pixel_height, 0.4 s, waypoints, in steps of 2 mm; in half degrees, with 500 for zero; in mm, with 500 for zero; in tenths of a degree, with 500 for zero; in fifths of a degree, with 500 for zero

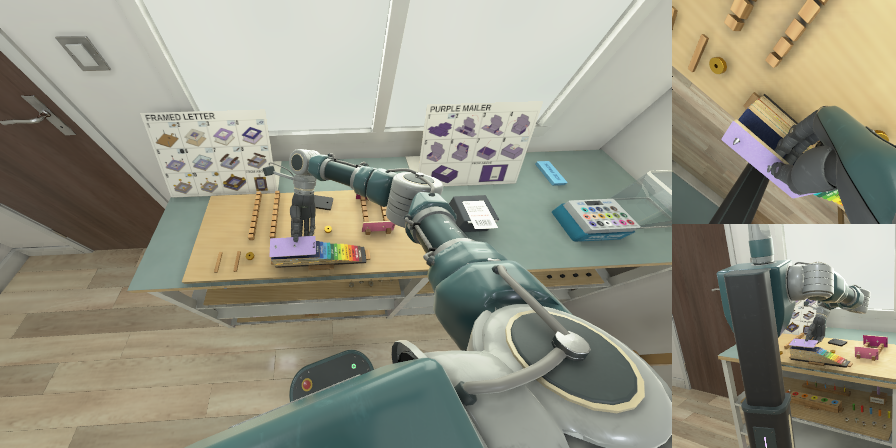R -119 577 335, 0 28 -96, -18 94 27, 0, tips 15 41 124, 21 56 126, 4 54 125, -13 51 122, -28 52 109. Base. Head -18 56. Camera 1466, 0 83 56, 100 0 0

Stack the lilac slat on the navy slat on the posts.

R295238443507501501500t500516494i499490496m500499499r501498499l500501500 B500500500
